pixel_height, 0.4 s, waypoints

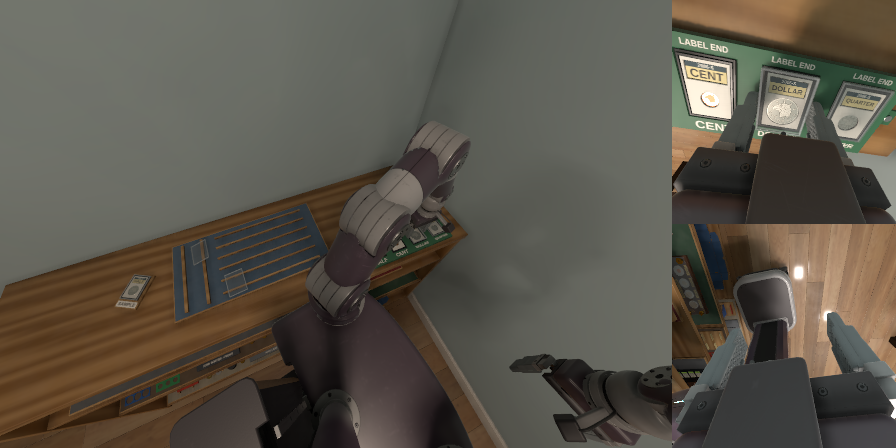R 400 543 -32, 0 100 0, 52 0 -85, 94. L 292 701 437, 0 100 0, 92 0 40, 57. Base. Head 59 56. Camera 735, 0 83 55, 100 0 0

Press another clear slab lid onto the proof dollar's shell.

R542392192 L414230028500500500490 E499500
